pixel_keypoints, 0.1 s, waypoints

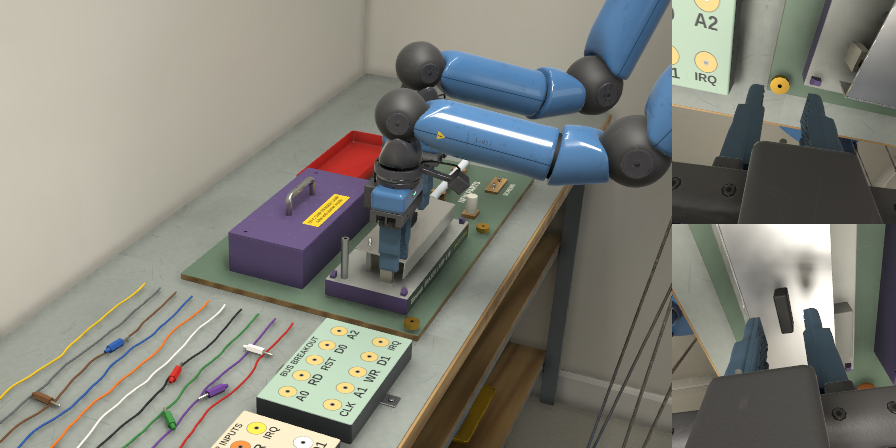R 122 -43 1719, -3 89 45, -91 -21 36, 32. L 86 48 1567, -2 89 45, 37 -41 83, 32. Base. Camera 873, 2 -89 -45

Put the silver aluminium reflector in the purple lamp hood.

R578357500588464500559454500 L552423499562528493533539506 B500500500
